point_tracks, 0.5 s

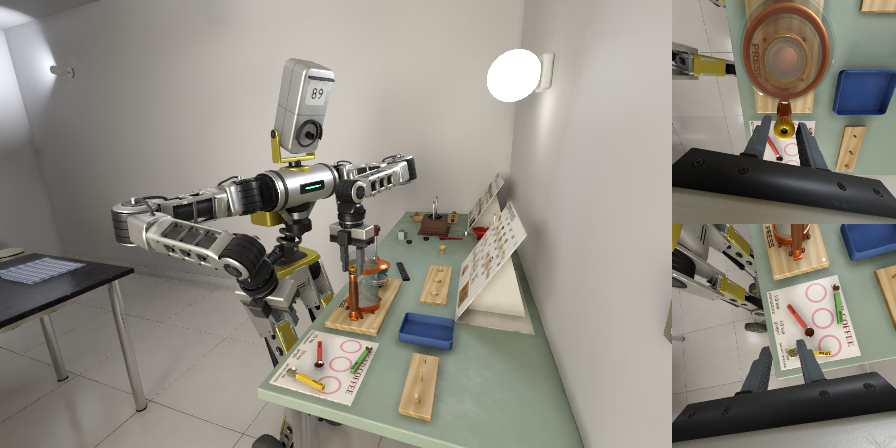R -110 201 708, 23 70 67, 92 5 -38, 35. L 45 119 891, 4 97 25, 81 11 -57, 35. Base. Camera 1314, -5 -97 -26
0: (262.1, 284.8, 0.627)
1: (272.6, 315.3, 0.718)
2: (294.9, 319.3, 0.698)
10: (350.3, 224.2, 0.860)
11: (360.6, 269.2, 0.875)
12: (343.3, 265.4, 0.906)
base: (0.000, 0.000, 0.000)

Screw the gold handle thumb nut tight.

0: (262.1, 284.8, 0.627)
1: (272.6, 315.3, 0.718)
2: (294.9, 319.4, 0.698)
10: (350.5, 224.3, 0.860)
11: (360.4, 265.0, 0.904)
12: (343.5, 269.9, 0.877)
